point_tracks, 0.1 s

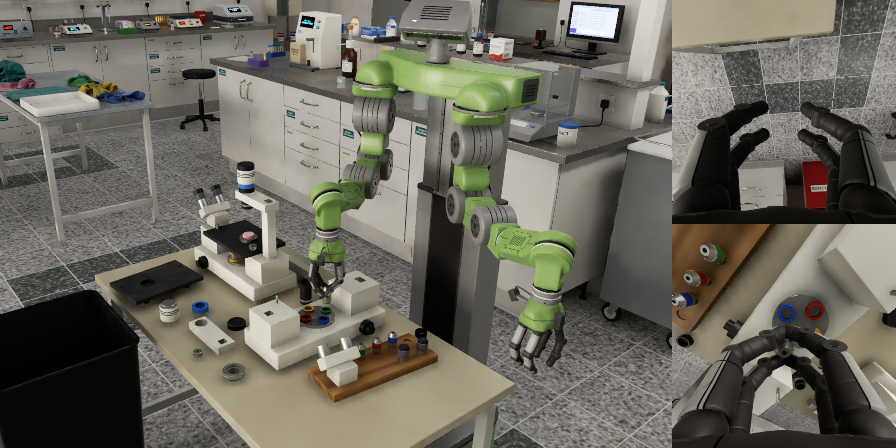R -24 173 1706, -1 92 39, -99 -8 15, 0, tips 19 -3 146, 18 6 146, -18 4 146, -18 -5 146. L 424 290 1377, -2 92 39, 84 -19 50, 35, tips 18 25 147, 18 -25 147, -18 -25 147, -18 25 147. Base. Camera 976, 2 -92 -39
0: (326.4, 247.2, 1.659)
1: (329.7, 288.8, 1.705)
2: (322.3, 288.1, 1.708)
3: (0.019, -0.003, 0.146)
4: (0.018, 0.006, 0.146)
5: (-0.018, 0.004, 0.146)
6: (-0.018, -0.005, 0.146)
10: (542.4, 310.1, 1.330)
11: (543.1, 355.3, 1.391)
12: (525.3, 362.9, 1.363)
13: (0.018, 0.025, 0.147)
14: (0.018, -0.025, 0.147)
15: (-0.018, -0.025, 0.147)
16: (-0.018, 0.025, 0.147)
base: (0.000, 0.000, 0.000)

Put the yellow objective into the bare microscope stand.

0: (311.4, 246.4, 1.687)
1: (314.9, 287.1, 1.734)
2: (307.3, 286.5, 1.736)
3: (0.019, 0.029, 0.123)
4: (0.018, -0.039, 0.109)
5: (-0.018, -0.038, 0.110)
6: (-0.018, 0.038, 0.110)
10: (542.5, 310.2, 1.330)
11: (543.2, 355.3, 1.391)
12: (525.4, 363.0, 1.363)
13: (0.018, 0.025, 0.146)
14: (0.018, -0.025, 0.146)
15: (-0.018, -0.025, 0.146)
16: (-0.018, 0.025, 0.146)
